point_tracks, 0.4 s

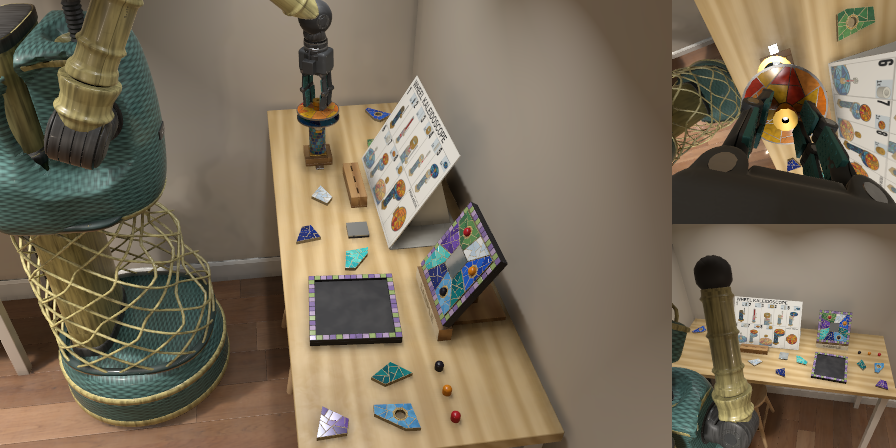R -52 -345 1725, 1 78 63, 89 28 -35, 38. Camera 1808, 0 -78 -62
0: (315.2, 57.1, 1.649)
1: (307.1, 95.9, 1.735)
2: (325.7, 100.3, 1.714)

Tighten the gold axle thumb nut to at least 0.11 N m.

0: (315.7, 57.2, 1.647)
1: (307.0, 100.2, 1.714)
2: (326.5, 96.1, 1.732)
